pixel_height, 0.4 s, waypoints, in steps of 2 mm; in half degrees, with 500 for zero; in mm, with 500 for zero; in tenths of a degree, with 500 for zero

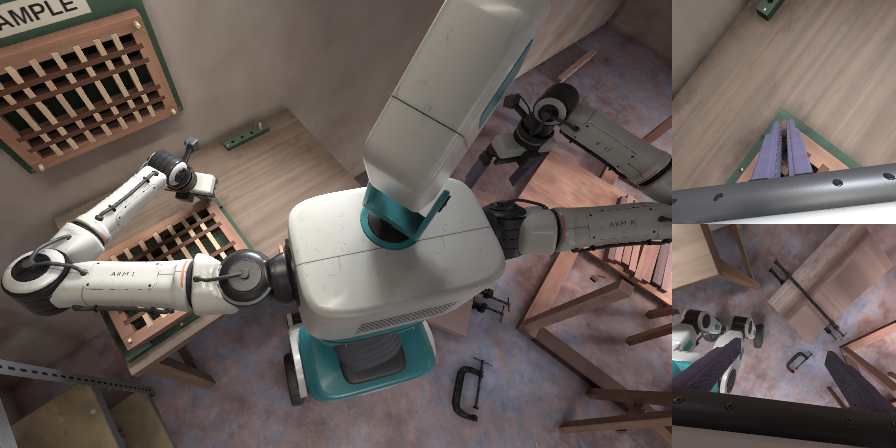R 453 690 512, 0 100 0, 97 0 24, 128. L -296 866 546, 3 94 34, 99 1 -12, 9. Base. Camera 1729, 8 87 48, 100 -9 0

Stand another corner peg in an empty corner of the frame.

L205196429500500500510 B500500500
